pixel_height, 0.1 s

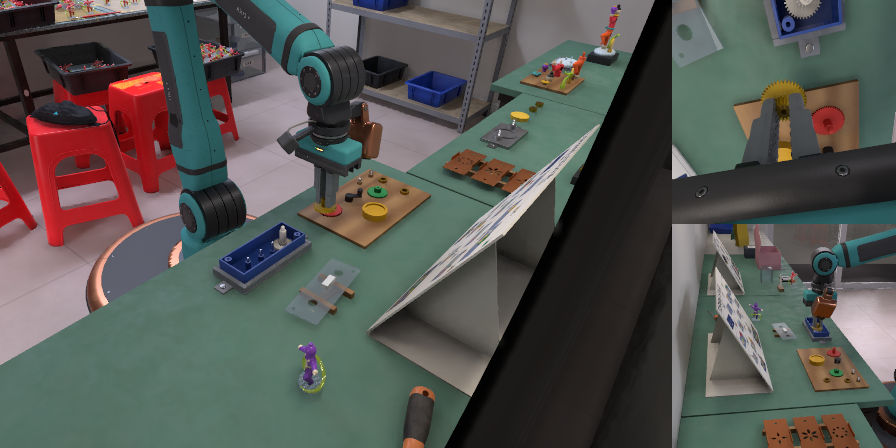R 11 476 768, 1 100 0, -79 1 61, 11. Camera 570, 4 57 82, 100 -6 0

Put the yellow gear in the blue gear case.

R292206094499500501489
